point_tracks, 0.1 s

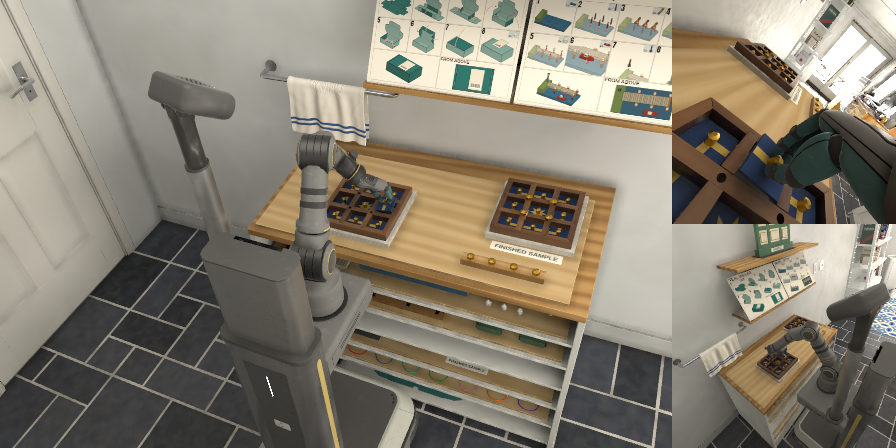R 149 -71 1900, 32 65 69, 85 12 -51, 7, tips 13 27 105, 18 47 105, 4 46 105. Base. Camera 1341, -11 -72 -68
0: (372.8, 171.9, 1.817)
1: (380.0, 199.2, 1.907)
2: (388.0, 200.1, 1.893)
3: (0.013, 0.027, 0.105)
4: (0.018, 0.047, 0.105)
5: (0.004, 0.046, 0.105)
base: (0.000, 0.000, 0.000)

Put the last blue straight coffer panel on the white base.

0: (372.8, 172.2, 1.821)
1: (380.9, 200.2, 1.907)
2: (386.8, 200.9, 1.897)
3: (0.013, 0.031, 0.104)
4: (0.017, 0.044, 0.104)
5: (0.004, 0.044, 0.105)
